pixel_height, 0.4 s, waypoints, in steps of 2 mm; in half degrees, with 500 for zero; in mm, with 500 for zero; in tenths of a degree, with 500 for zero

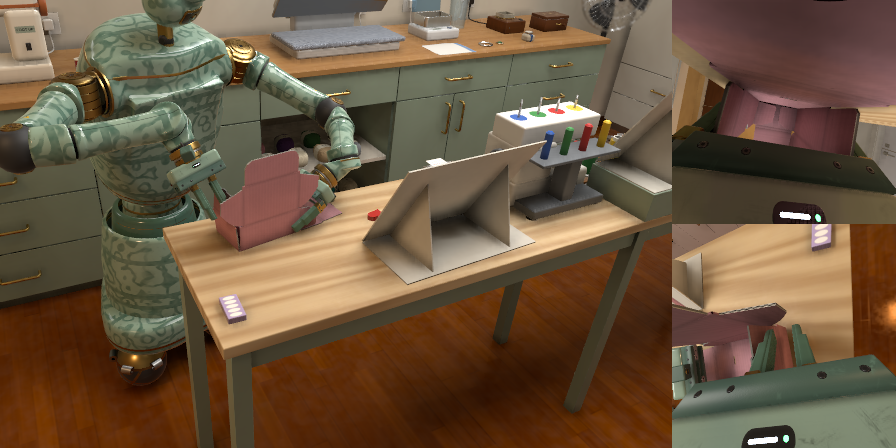R -220 651 1103, 51 80 -32, -77 25 -59, 24. L -91 734 1234, -68 50 -53, 61 -1 -79, 110. Base. Camera 1515, 3 52 85, 100 -5 0

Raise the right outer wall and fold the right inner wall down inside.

R228213423488504490517 L282215390500500500500 B500500500
